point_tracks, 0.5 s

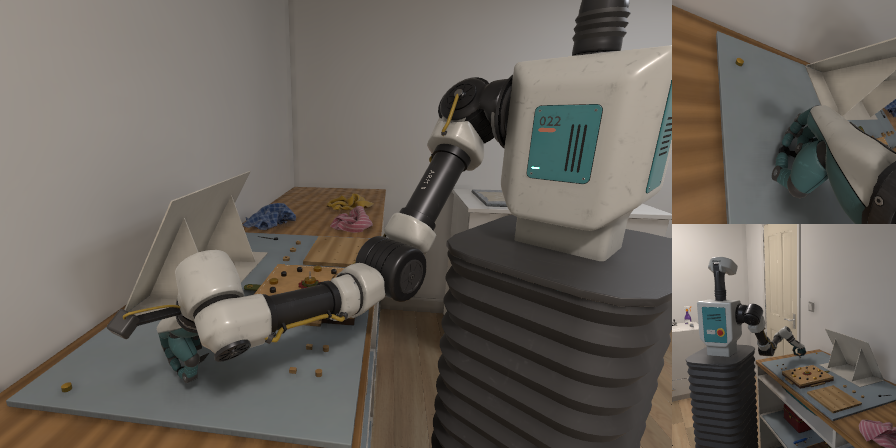R -250 245 598, -1 96 29, -69 -21 69, 4, tips 18 33 107, 19 59 108, 6 45 65, -10 42 58, -22 41 53. Base. Camera 434, 0 -96 -28
0: (172.4, 307.6, 0.563)
1: (184.4, 376.7, 0.590)
2: (178.5, 369.5, 0.606)
3: (0.018, 0.033, 0.107)
4: (0.019, 0.059, 0.108)
5: (0.006, 0.045, 0.065)
6: (-0.010, 0.042, 0.058)
7: (-0.022, 0.041, 0.053)
base: (0.000, 0.000, 0.000)

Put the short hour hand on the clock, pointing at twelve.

0: (171.1, 291.8, 0.551)
1: (185.1, 361.4, 0.582)
2: (174.2, 358.6, 0.588)
3: (0.018, 0.034, 0.106)
4: (0.019, 0.055, 0.106)
5: (0.006, 0.044, 0.068)
6: (-0.010, 0.042, 0.059)
7: (-0.021, 0.040, 0.055)
